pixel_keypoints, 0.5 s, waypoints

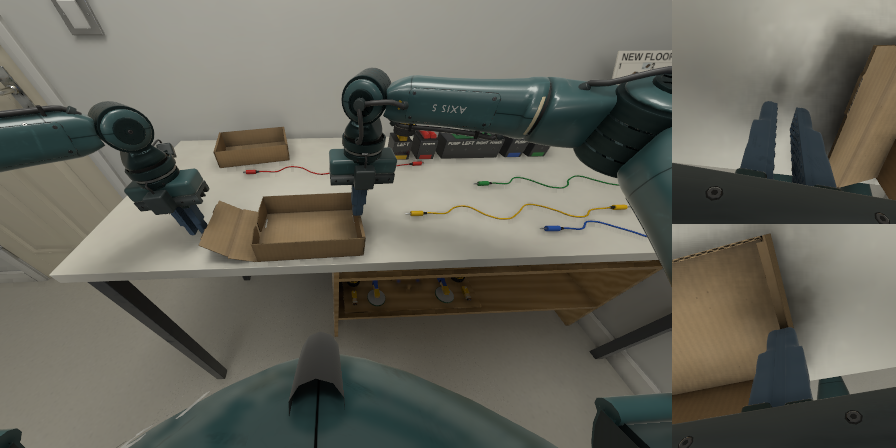R 44 -32 479, 0 72 70, 100 -4 5, 0. L -286 7 484, 11 70 70, 99 -12 -2, 12. Base. Camera 1225, 0 -72 -69

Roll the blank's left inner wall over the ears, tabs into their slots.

R525402519515481515527481516 L329408456380485463353490464 B500500500
